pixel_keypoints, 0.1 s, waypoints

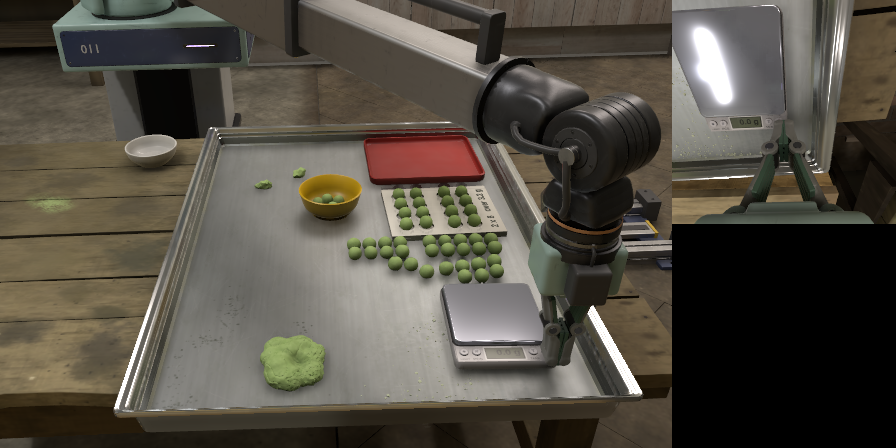R 223 125 664, 2 85 53, 100 -1 -2, 0. Camera 494, -2 -85 -53

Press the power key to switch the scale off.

R740531496709679497729677497
